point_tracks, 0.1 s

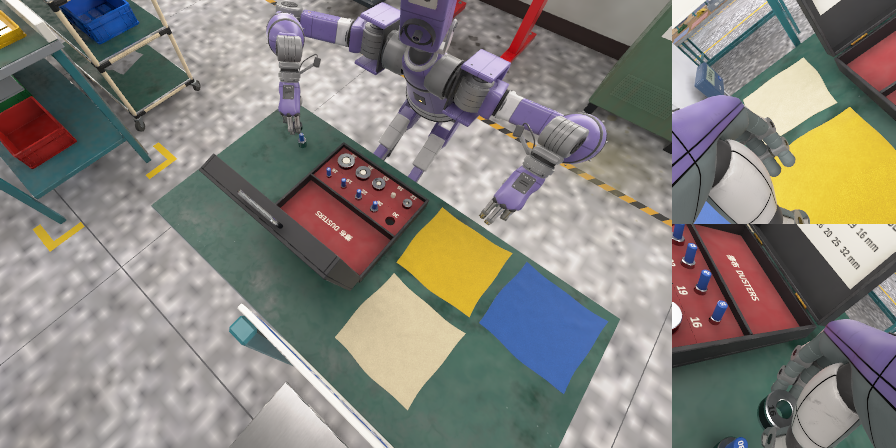R -129 -326 1058, 1 45 89, -9 89 -44, 29, tips 15 25 124, 23 69 125, 6 69 125, -11 43 56. L 403 -36 828, 0 45 89, 66 -67 34, 40, tips 15 -19 124, 24 -74 125, 7 -74 125, -10 -40 66. Base. Camera 919, -1 -45 -89
0: (291.1, 94.8, 0.951)
1: (296.9, 118.5, 1.069)
2: (294.8, 129.7, 1.048)
3: (0.015, 0.025, 0.124)
4: (0.023, 0.069, 0.125)
5: (0.006, 0.069, 0.125)
6: (-0.011, 0.043, 0.056)
10: (514.5, 182.8, 0.721)
11: (497.1, 201.5, 0.838)
12: (485.6, 216.7, 0.818)
13: (0.015, -0.019, 0.124)
14: (0.024, -0.074, 0.125)
15: (0.007, -0.074, 0.125)
16: (-0.010, -0.040, 0.066)
base: (0.000, 0.000, 0.000)

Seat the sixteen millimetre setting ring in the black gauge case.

0: (303.5, 101.0, 0.939)
1: (307.7, 126.2, 1.054)
2: (306.5, 134.2, 1.039)
3: (0.016, 0.040, 0.120)
4: (0.022, 0.061, 0.124)
5: (0.006, 0.061, 0.123)
6: (-0.010, 0.043, 0.056)
10: (514.5, 182.9, 0.721)
11: (497.1, 201.6, 0.838)
12: (485.6, 216.8, 0.818)
15: (0.006, -0.074, 0.125)
16: (-0.010, -0.040, 0.065)
